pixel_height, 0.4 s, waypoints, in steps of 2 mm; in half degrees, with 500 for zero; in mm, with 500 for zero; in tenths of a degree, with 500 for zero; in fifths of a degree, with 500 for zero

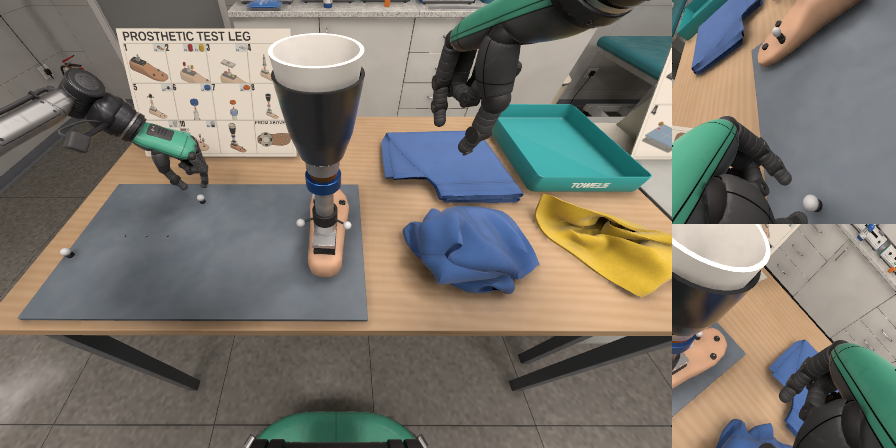R 130 162 271, 0 100 -1, -26 1 97, 24, tips 15 20 124, 15 74 125, 6 44 74, -10 40 66, -22 39 59. L -314 401 445, 0 100 -1, -99 0 -17, 14, tips 15 -26 124, 15 -67 126, 6 -43 74, -10 -40 66, -21 -39 60. Base. Head 0 42. Camera 1268, 0 77 64, 100 0 0

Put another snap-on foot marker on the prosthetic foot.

R453127553500500500501t500500500i499500501m500500499r500500499l500500500 L199196413500500500499t500500500i500500500m500500500r500500500l500500500 B500500500
